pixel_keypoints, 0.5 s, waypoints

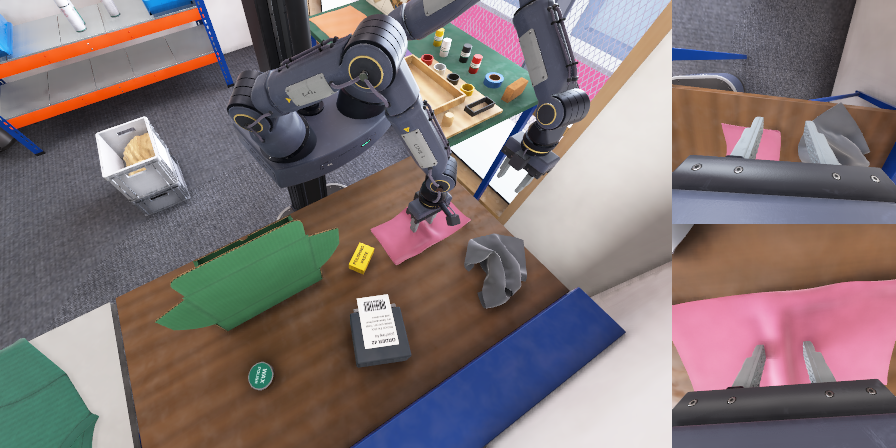R 254 -1 888, 4 52 86, -87 44 -22, 47. L 466 -116 799, 4 52 85, 52 72 -46, 50. Base. Camera 784, -4 -52 -86

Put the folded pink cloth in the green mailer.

R593464503590494500577503505 L696384500 B500500500
